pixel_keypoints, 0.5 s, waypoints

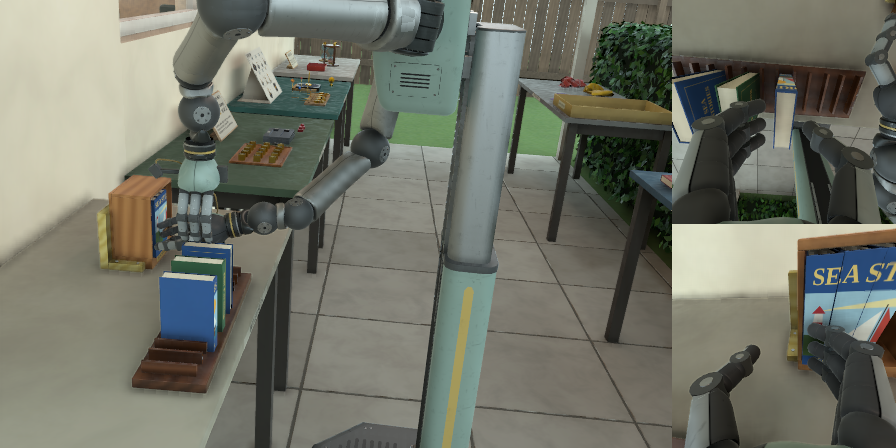R -395 36 1541, -98 21 -1, -9 -35 93, 56, tips 0 -37 145, 23 35 146, 0 36 147, -23 36 147. L -267 10 1319, -6 94 34, 5 -34 94, 42, tips 0 31 145, 23 -29 147, 0 -29 147, -23 -29 147. Base. Camera 682, 6 -94 -35

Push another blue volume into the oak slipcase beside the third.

R408500510357528507360508511t500500500i500501501m500500500r500500500 L364418501370497503361514498t500500500i500501500m500500500r500500500 B501500500
